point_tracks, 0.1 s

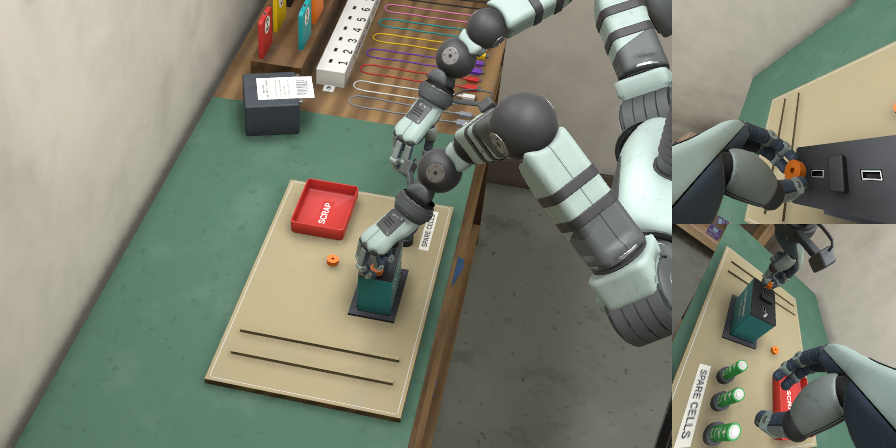R 140 -107 1989, -2 75 67, -75 43 -50, 34, tips 12 16 104, 20 63 105, 5 62 105, -8 34 55. L 68 70 1838, -2 75 66, 87 -31 37, 15, tips 13 -26 104, 20 -54 105, 5 -53 105, -9 -36 47. Base. Camera 2236, 2 -75 -66
0: (418.0, 108.0, 1.909)
1: (424.4, 156.8, 2.003)
2: (402.6, 169.1, 1.976)
3: (0.012, 0.016, 0.104)
4: (0.020, 0.063, 0.105)
5: (0.005, 0.062, 0.105)
6: (-0.008, 0.034, 0.055)
10: (379.9, 210.7, 1.758)
11: (385.6, 262.5, 1.845)
12: (367.4, 269.4, 1.832)
13: (0.013, -0.026, 0.104)
14: (0.020, -0.054, 0.105)
15: (0.005, -0.053, 0.105)
16: (-0.009, -0.036, 0.047)
base: (0.000, 0.000, 0.000)

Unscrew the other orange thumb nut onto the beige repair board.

0: (418.1, 108.0, 1.909)
1: (424.5, 156.8, 2.002)
2: (402.5, 169.2, 1.975)
4: (0.020, 0.062, 0.105)
10: (380.3, 210.9, 1.759)
11: (381.5, 263.3, 1.844)
12: (372.6, 268.9, 1.834)
13: (0.015, -0.037, 0.101)
14: (0.019, -0.048, 0.103)
15: (0.005, -0.045, 0.102)
